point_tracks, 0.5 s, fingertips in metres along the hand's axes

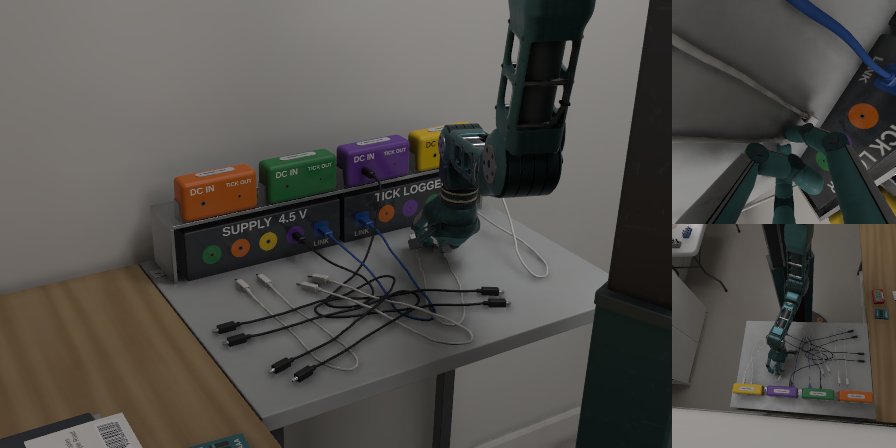R 178 35 1650, -16 42 89, -19 -90 40, 20, tips 0 29 106, 10 6 151, -12 7 152. Base. Camera 1563, 0 -90 -43
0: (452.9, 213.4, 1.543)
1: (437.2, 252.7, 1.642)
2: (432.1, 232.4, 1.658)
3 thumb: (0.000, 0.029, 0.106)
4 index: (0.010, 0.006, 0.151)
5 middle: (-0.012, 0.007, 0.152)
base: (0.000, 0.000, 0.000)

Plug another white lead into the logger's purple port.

0: (460.7, 178.2, 1.528)
1: (437.9, 217.3, 1.626)
2: (433.0, 204.7, 1.636)
4 index: (-0.008, -0.004, 0.138)
5 middle: (0.004, -0.002, 0.142)
